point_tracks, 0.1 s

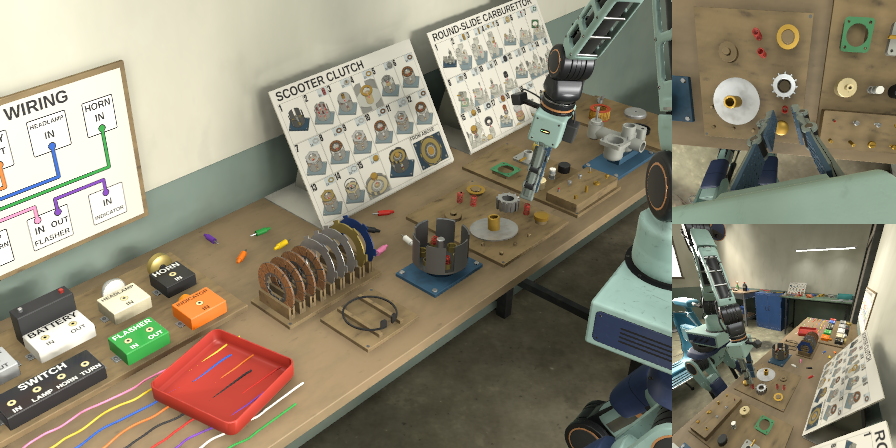R 400 -78 1764, -13 79 59, 46 -48 75, 28. Base. Camera 1778, -2 -85 -53
0: (546.4, 134.8, 1.693)
1: (527.0, 190.2, 1.746)
2: (533.7, 179.7, 1.782)
base: (0.000, 0.000, 0.000)

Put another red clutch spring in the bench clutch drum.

0: (546.5, 136.2, 1.694)
1: (527.1, 191.6, 1.748)
2: (533.8, 181.0, 1.783)
